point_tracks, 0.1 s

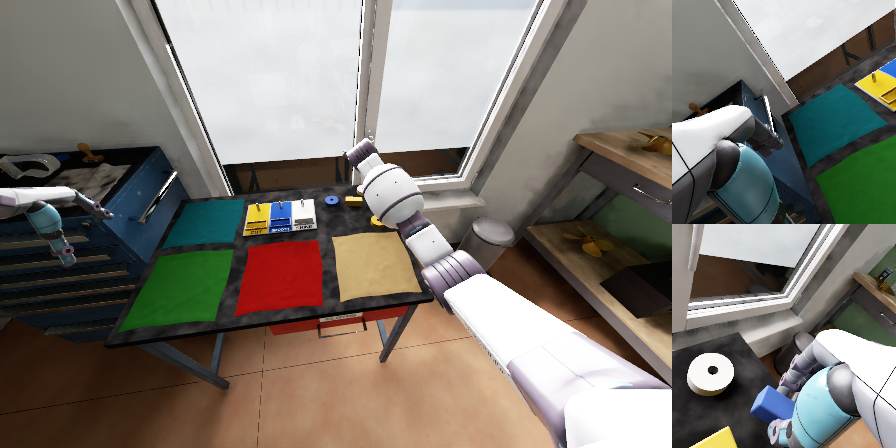R 172 -117 926, 0 71 71, 83 -39 39, 25, tips 22 35 153, 30 80 154, 6 80 155. L -593 26 532, 0 71 71, 17 70 -70, 119, tips 21 13 152, 30 -130 154, 6 -130 154. Base. Head -10 45. Camera 1426, 0 -71 -71
0: (380.8, 169.3, 0.842)
1: (372.4, 196.7, 0.918)
2: (380.7, 193.0, 0.935)
3: (0.022, 0.035, 0.153)
4: (0.030, 0.080, 0.154)
5: (0.006, 0.080, 0.155)
10: (38.2, 193.3, 0.447)
11: (66.0, 257.3, 0.484)
12: (101.6, 214.2, 0.581)
13: (0.021, 0.013, 0.152)
14: (0.030, -0.130, 0.154)
15: (0.006, -0.130, 0.154)
base: (0.000, 0.000, 0.000)
head: (-0.173, 0.787)

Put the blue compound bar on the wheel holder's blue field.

0: (379.2, 161.0, 0.813)
1: (372.1, 189.3, 0.892)
2: (377.8, 186.9, 0.903)
3: (0.022, 0.051, 0.148)
4: (0.030, 0.070, 0.151)
5: (0.006, 0.073, 0.153)
10: (38.0, 193.5, 0.447)
11: (65.8, 257.4, 0.484)
12: (101.5, 214.3, 0.580)
head: (-0.171, 0.785)
